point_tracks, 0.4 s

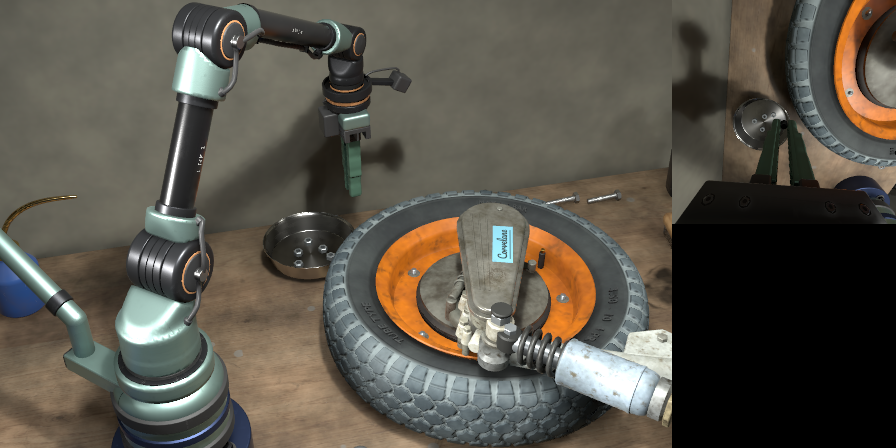R 25 -59 1463, 6 81 59, 29 55 -78, 10. Camera 971, -6 -81 -58
0: (347.8, 113.3, 1.393)
1: (348.9, 178.2, 1.475)
2: (355.1, 188.7, 1.452)

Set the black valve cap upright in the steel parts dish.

0: (306.3, 153.3, 1.433)
1: (309.4, 215.0, 1.514)
2: (314.2, 224.8, 1.493)
